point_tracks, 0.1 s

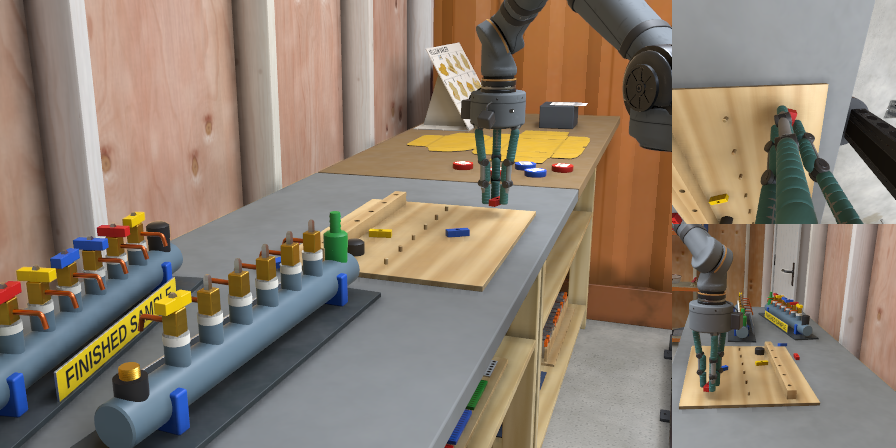R 304 -54 1490, 2 96 27, 95 -11 29, 22. Base. Camera 397, -2 -96 -27
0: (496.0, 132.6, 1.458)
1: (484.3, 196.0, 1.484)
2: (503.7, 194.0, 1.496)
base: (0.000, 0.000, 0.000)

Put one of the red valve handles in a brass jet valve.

0: (486.6, 125.6, 1.418)
1: (480.0, 190.4, 1.447)
2: (489.5, 189.4, 1.453)
